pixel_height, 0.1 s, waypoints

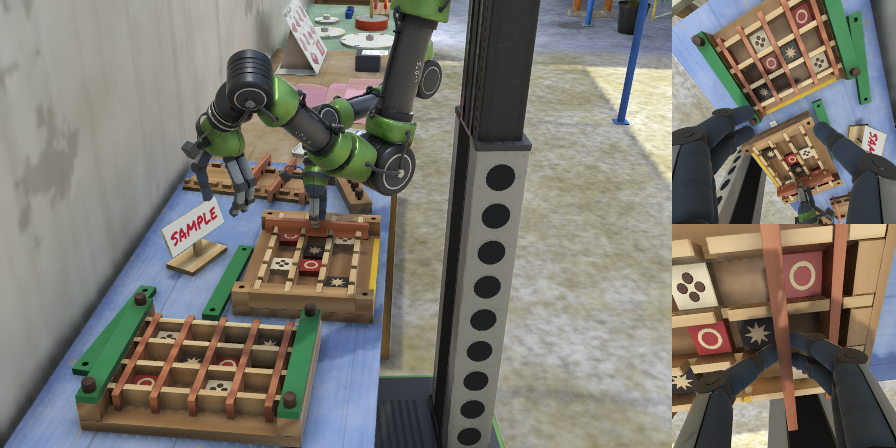R -40 812 1543, 1 100 7, 10 -7 99, 6, tips 0 -12 143, 12 11 146, -12 11 146. L -193 564 1151, -3 100 -2, -79 -1 62, 59, tips 0 39 146, 12 -38 147, -12 -38 147. Base. Camera 914, 0 47 88, 100 -1 0

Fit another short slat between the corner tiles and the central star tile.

R315228081500500500494t500526486i500475486m500474486 L222198351499500500501t500500500i500499500m500499500 B499500500
